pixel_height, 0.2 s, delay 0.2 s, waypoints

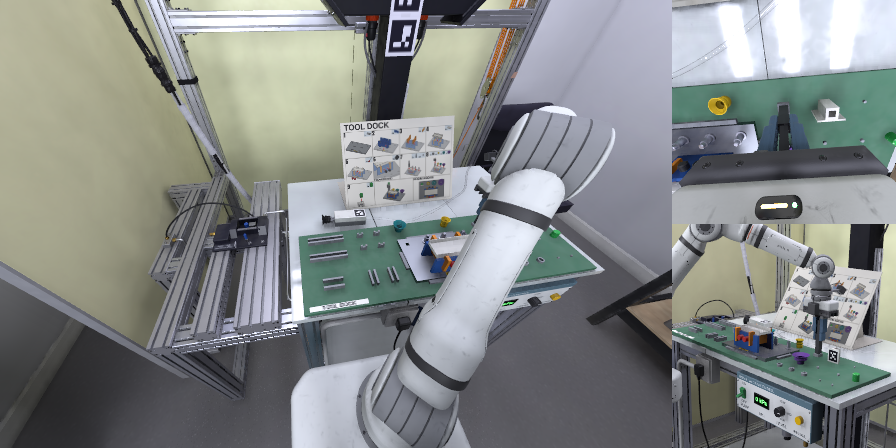R 474 482 559, 0 100 0, 99 0 17, 16. Camera 562, 0 70 72, 100 0 0

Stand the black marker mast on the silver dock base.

R486207094500500500484
